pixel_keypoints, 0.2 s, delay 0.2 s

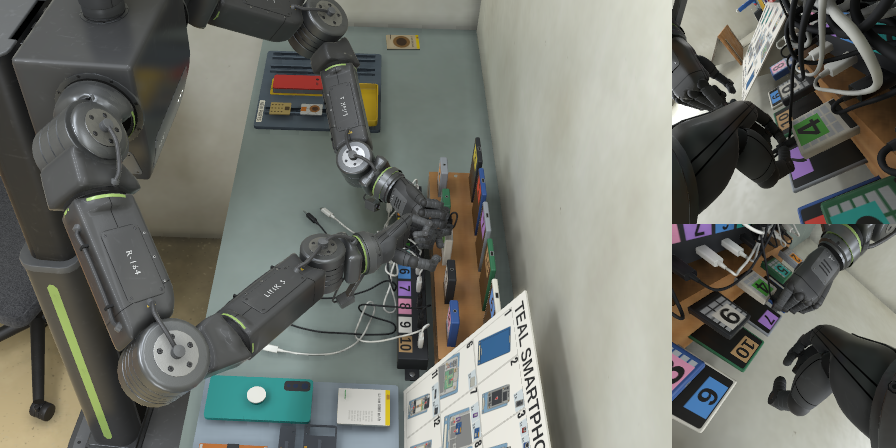R 168 45 1250, 97 25 -6, 22 -69 69, 9, tips 14 25 90, 14 55 92, 6 37 62, -8 33 55, -18 33 50. L 203 -1 1381, 98 20 10, 5 -63 78, 0, tips 13 -34 90, 15 -48 92, 6 -38 53, -9 -36 47, -18 -35 43. Base. Camera 1109, 0 -71 -71

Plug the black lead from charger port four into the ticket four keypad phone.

R532512500605553499607530501t500501500i500501500m500500499r500500499l501500499 L549478500616492502616506498t502509502i500494499m500500508r500502507l501502506 B500500500
